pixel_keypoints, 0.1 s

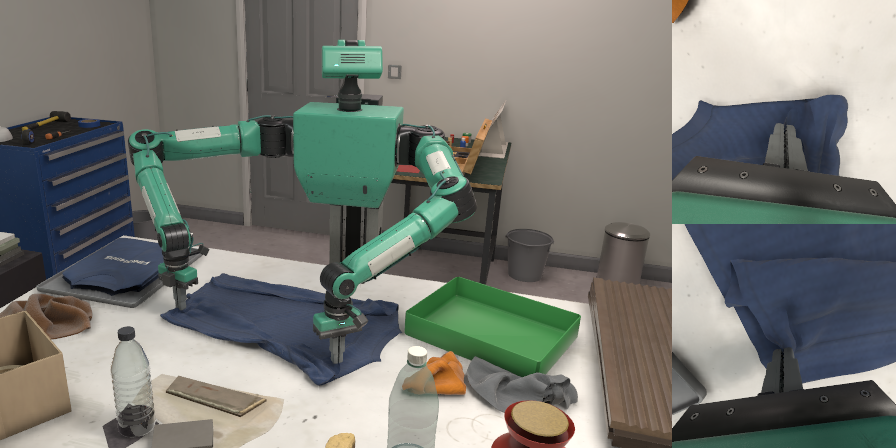R -445 231 1794, -1 93 36, 83 21 -52, 2. L 2 328 1545, -2 94 35, -91 13 -40, 3. Base. Camera 1687, 2 -94 -35

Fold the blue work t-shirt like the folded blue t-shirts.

R340557497342613495346615498 L500624496497690497502688496 B500500500
